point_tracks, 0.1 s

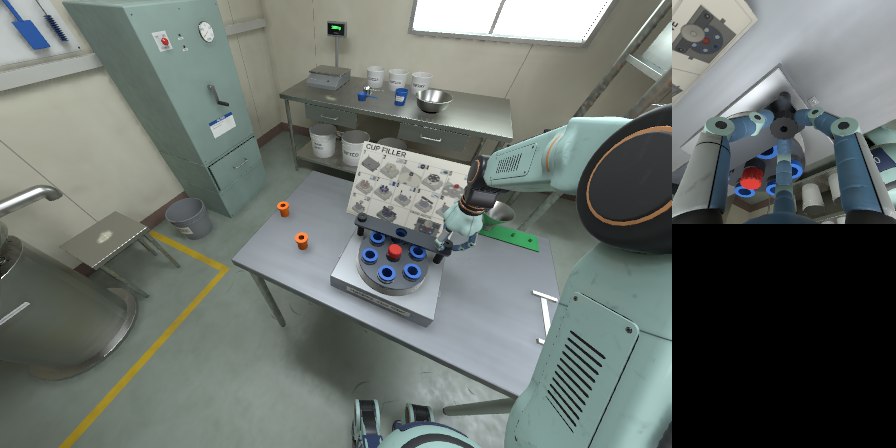R 332 58 668, 0 66 76, -4 75 -65, 28, tips 0 -22 146, 19 11 146, -18 11 146. Base. Camera 706, 0 -66 -75
0: (464.0, 215.1, 0.578)
1: (444.1, 236.1, 0.684)
2: (448.6, 249.2, 0.653)
3: (0.000, -0.022, 0.146)
4: (0.019, 0.011, 0.146)
5: (-0.018, 0.011, 0.146)
base: (0.000, 0.000, 0.000)

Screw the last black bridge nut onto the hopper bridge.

0: (463.7, 215.4, 0.579)
1: (443.5, 235.4, 0.688)
2: (448.7, 250.3, 0.652)
3: (0.000, -0.026, 0.146)
4: (0.021, 0.012, 0.146)
5: (-0.022, 0.013, 0.146)
